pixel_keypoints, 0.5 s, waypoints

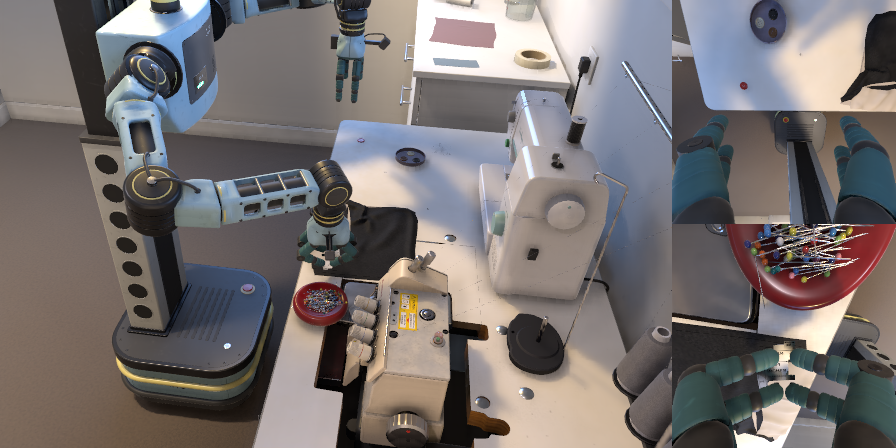R -18 76 1224, -3 67 74, -100 2 -6, 9, tips 19 -12 109, 19 13 110, -19 9 107, -19 -8 108. L 34 -344 1458, -3 79 61, -13 61 -78, 112, tips 19 66 131, 19 -66 131, -19 -66 131, -19 66 131. Camera 839, 3 -79 -61

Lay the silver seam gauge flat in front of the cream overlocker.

R465563371472627377461627377t500502499i500496498m500500500r500500500 L515221500
